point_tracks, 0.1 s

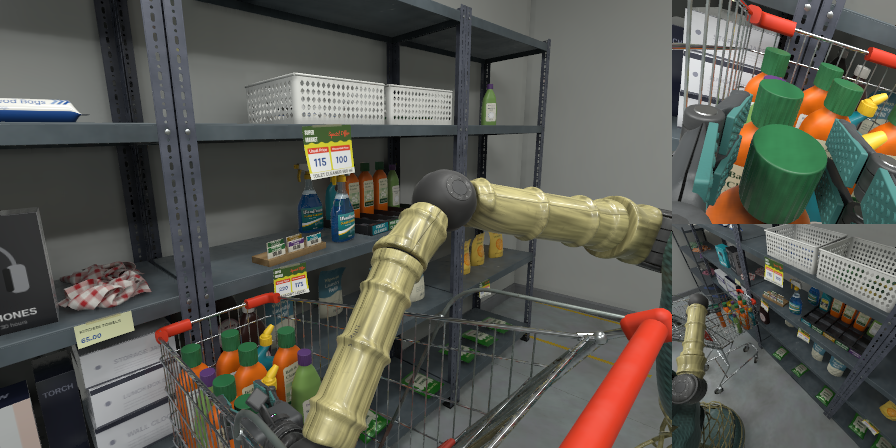R -165 318 671, -58 0 81, 80 -15 58, 56. Base. Camera 709, -4 -98 -21
0: (272.6, 433.7, 0.573)
1: (221.2, 412.2, 0.649)
2: (261.6, 394.0, 0.693)
base: (0.000, 0.000, 0.000)

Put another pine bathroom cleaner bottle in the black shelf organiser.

0: (272.7, 433.3, 0.575)
1: (232.5, 406.9, 0.662)
2: (251.5, 398.3, 0.682)
